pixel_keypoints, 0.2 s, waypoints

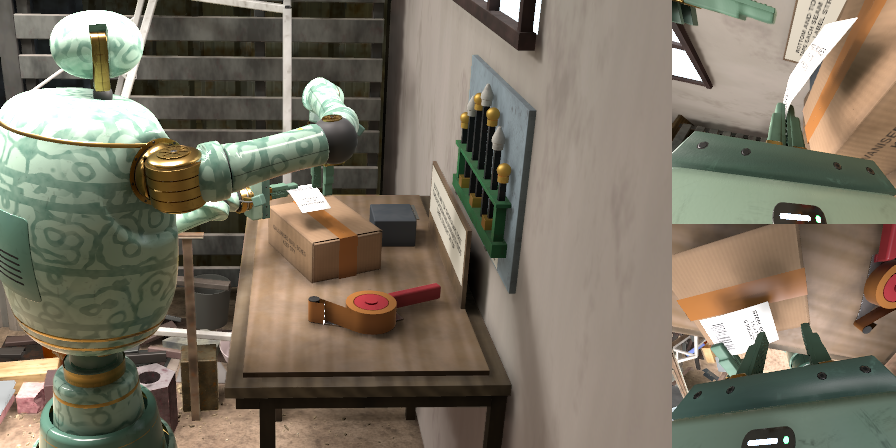R -33 -88 1945, -2 92 39, 46 35 -81, 47. L -108 -87 2052, 85 -19 50, -2 93 38, 0. Base. Camera 1693, 2 -92 -38

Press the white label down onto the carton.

R486371501479438501491452501 L412461501455451500455445502 B500500500
